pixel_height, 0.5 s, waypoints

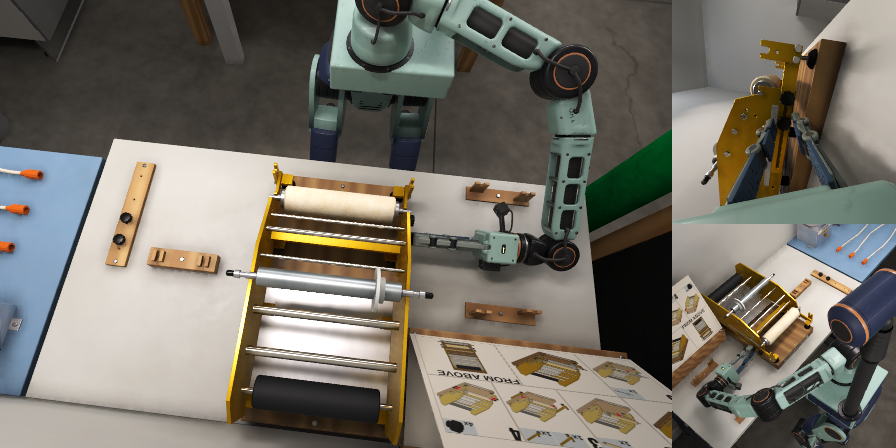R 192 793 242, -100 0 9, 4 92 39, 29. Base. Camera 871, 1 94 33, 100 -1 0

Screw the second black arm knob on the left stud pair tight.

R420239077636500487500 B500500500
